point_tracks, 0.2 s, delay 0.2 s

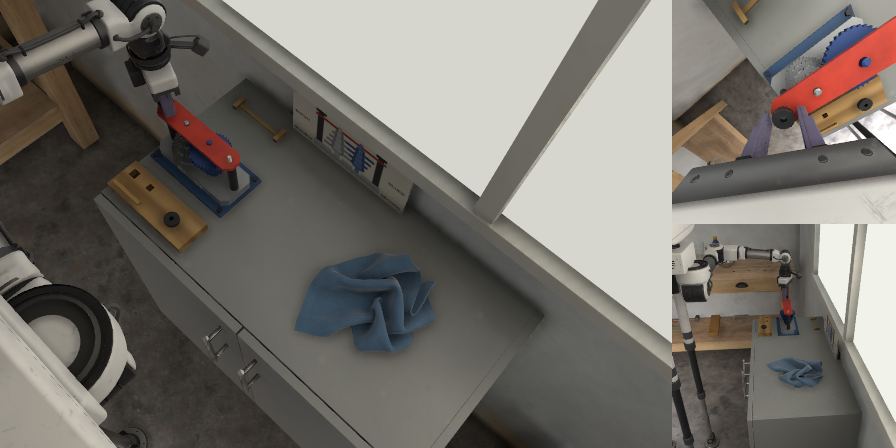R -317 -227 1125, -7 44 90, 44 82 -37, 37. Base. Camera 1081, 7 -44 -90
0: (150.8, 55.8, 1.018)
1: (158.8, 88.8, 1.136)
2: (169.1, 111.7, 1.115)
base: (0.000, 0.000, 0.000)

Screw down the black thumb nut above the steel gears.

0: (150.8, 55.9, 1.018)
1: (160.2, 92.5, 1.133)
2: (167.7, 108.0, 1.119)
